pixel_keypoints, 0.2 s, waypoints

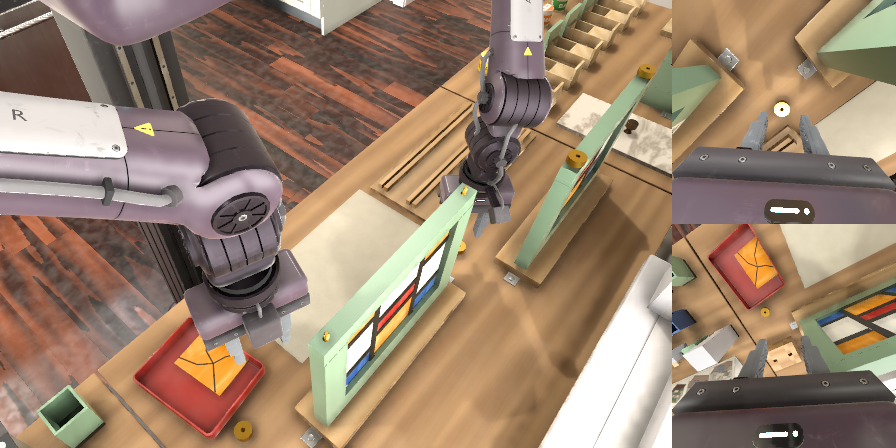R -86 133 568, 0 63 78, 88 -37 30, 44. L 228 10 895, -1 63 78, -100 2 -3, 42. Base. Camera 766, 0 -63 -77

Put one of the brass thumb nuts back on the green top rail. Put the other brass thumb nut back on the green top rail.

R398639562390734550436690555 L637448520606517517640514518 B500500500
